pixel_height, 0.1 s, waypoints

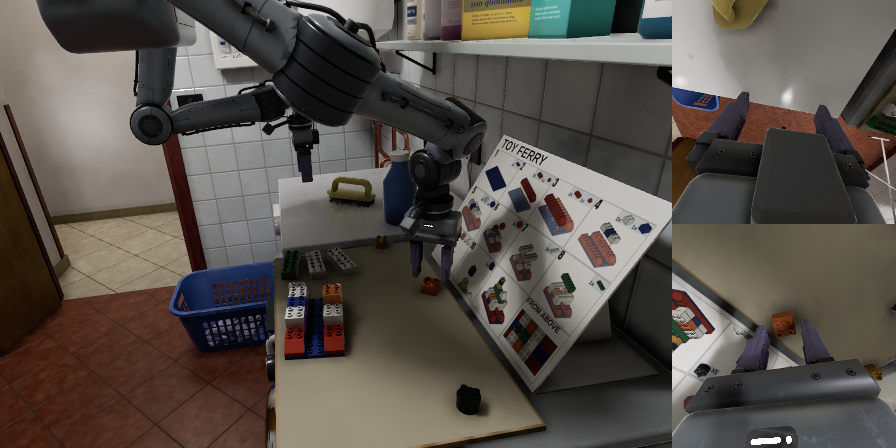R 153 421 702, -1 100 0, -89 -1 46, 45. L -110 337 1136, 0 100 0, 17 0 -98, 94. Base. Camera 474, -3 40 91, 100 7 0

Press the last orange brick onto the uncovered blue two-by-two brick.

R430273049500499500500 L304171137 B500500500
